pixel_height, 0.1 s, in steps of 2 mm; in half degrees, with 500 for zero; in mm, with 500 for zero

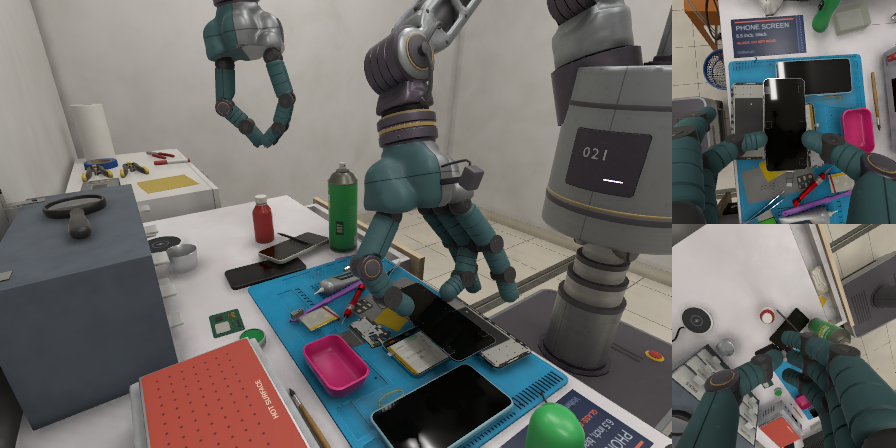R -152 114 762, 12 99 1, 99 -12 5, 3, tips 0 -16 232, 37 8 232, 0 16 235, -37 8 232. L 132 316 440, 12 94 -32, -90 -3 -43, 54, tips 0 43 216, 37 -124 232, 0 -39 215, -37 -124 232. Camera 1135, -1 39 92, 100 2 0

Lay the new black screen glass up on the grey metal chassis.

R263132510500500500497t500505498i500500500m500489496r500500500 L430301409500500500485t500479489i500500500m500527488r500500500
